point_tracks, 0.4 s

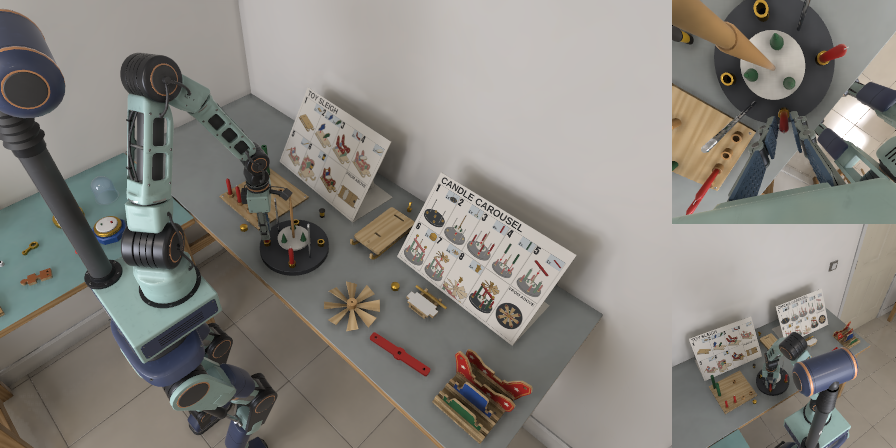R -217 19 1441, 0 69 73, 6 73 -69, 24. Base. Camera 1148, 0 -69 -73
0: (259.9, 201.0, 1.353)
1: (264.8, 224.0, 1.456)
2: (264.1, 234.4, 1.426)
base: (0.000, 0.000, 0.000)

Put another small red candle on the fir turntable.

0: (259.4, 198.2, 1.345)
1: (264.4, 221.1, 1.449)
2: (263.7, 232.4, 1.416)
